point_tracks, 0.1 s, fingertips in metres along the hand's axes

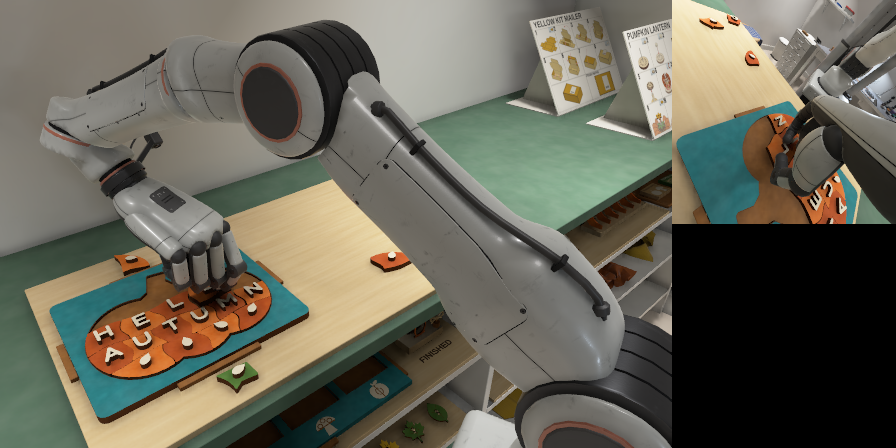R -203 101 784, 6 86 51, 92 15 -35, 10, tips 25 43 155, 25 87 157, 9 63 94, -14 59 84, -31 57 76. Base. Camera 1313, -3 -86 -50
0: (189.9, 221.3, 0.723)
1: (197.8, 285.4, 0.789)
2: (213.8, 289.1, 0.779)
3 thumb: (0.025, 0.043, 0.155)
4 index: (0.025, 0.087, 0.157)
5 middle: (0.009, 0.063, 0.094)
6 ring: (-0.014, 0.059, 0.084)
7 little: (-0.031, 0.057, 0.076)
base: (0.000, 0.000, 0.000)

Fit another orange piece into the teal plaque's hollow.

0: (189.8, 224.5, 0.723)
1: (200.3, 289.0, 0.787)
2: (210.9, 291.4, 0.780)
3 thumb: (0.025, 0.047, 0.153)
4 index: (0.025, 0.084, 0.156)
6 ring: (-0.014, 0.059, 0.085)
7 little: (-0.030, 0.058, 0.076)
